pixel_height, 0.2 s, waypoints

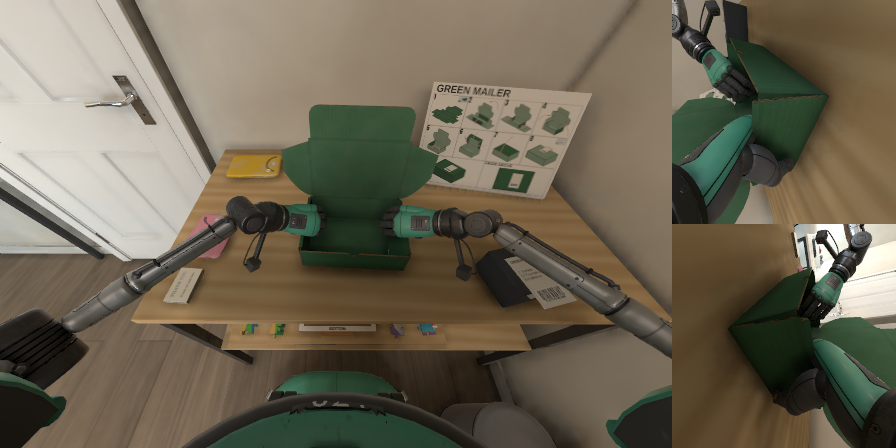R 166 490 379, -6 80 60, -100 -8 1, 29, tips 16 29 123, 21 75 125, 4 71 125, -12 69 122, -27 71 109. L -77 488 394, -2 74 67, -99 -12 10, 5, tips 15 -39 122, 21 -59 124, 5 -58 122, -12 -56 120, -27 -61 109. Base. Head 1 45. Camera 517, 0 78 63, 100 0 0

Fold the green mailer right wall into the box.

R396228026500493508484t500507498i499492499m500497499r500499500l500498500 L308224029499502498496t504472487i500517494m500504499r500502499l500503500 B500500500 E499500
